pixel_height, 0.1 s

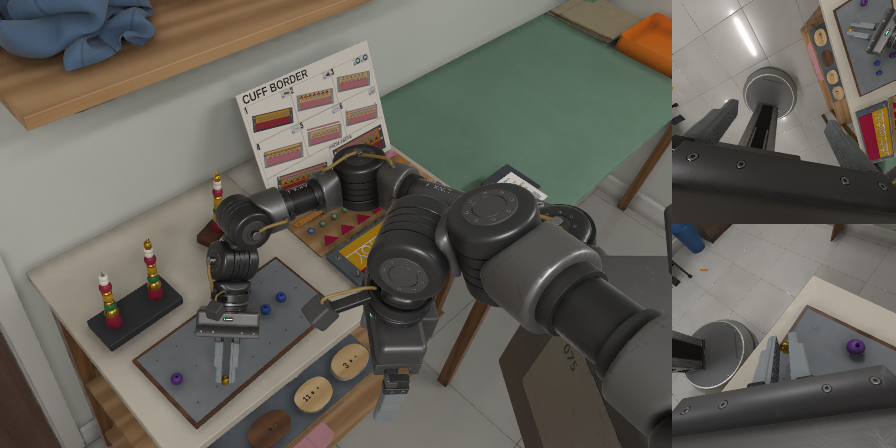R -82 1001 543, 2 71 -71, -100 0 -2, 13. L 120 615 360, 0 100 0, -9 0 100, 110. Base. Camera 1060, 9 73 68, 99 -12 0

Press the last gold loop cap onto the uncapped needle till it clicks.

R218363087500513500487 L376362446 B500500500
